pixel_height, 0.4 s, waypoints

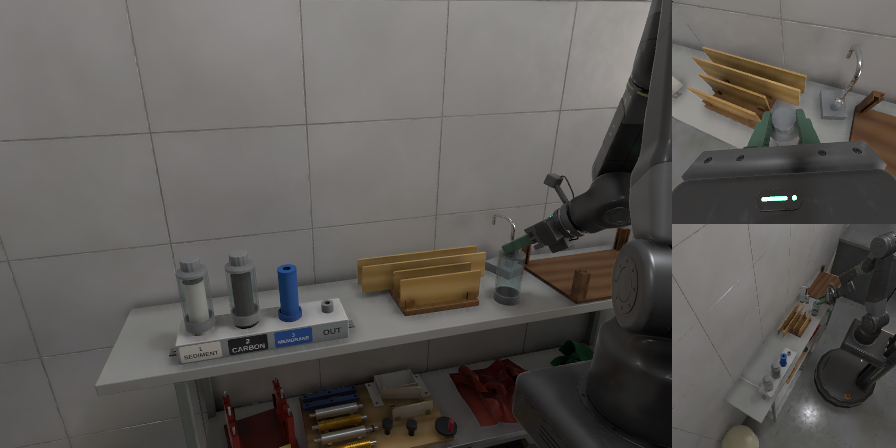R 385 361 822, -48 63 61, 78 -1 62, 34. Base. Camera 500, -1 34 94, 100 3 0

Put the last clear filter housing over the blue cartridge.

R512206228499490500492 B500500500
